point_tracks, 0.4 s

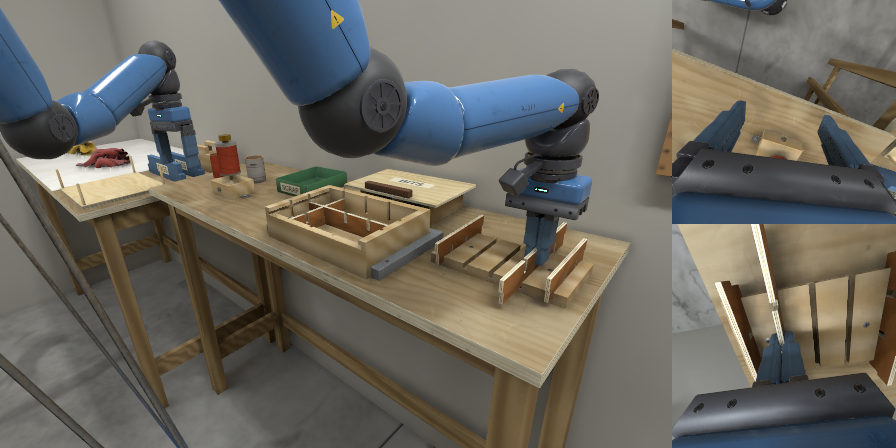R 306 45 582, 6 92 38, -70 -24 68, 5. L -377 -153 922, 6 92 38, -83 -17 54, 94. Base. Camera 1172, -6 -92 -38
0: (548.5, 176.0, 0.536)
1: (545.1, 255.0, 0.573)
2: (527.5, 250.2, 0.591)
10: (166.9, 107.6, 0.875)
11: (164.4, 157.4, 0.952)
12: (193.1, 161.3, 0.891)
base: (0.000, 0.000, 0.000)

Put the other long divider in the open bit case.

0: (548.3, 134.4, 0.517)
1: (543.2, 218.3, 0.556)
2: (528.5, 215.4, 0.570)
10: (166.8, 107.6, 0.875)
11: (164.3, 157.4, 0.952)
12: (193.0, 161.3, 0.891)
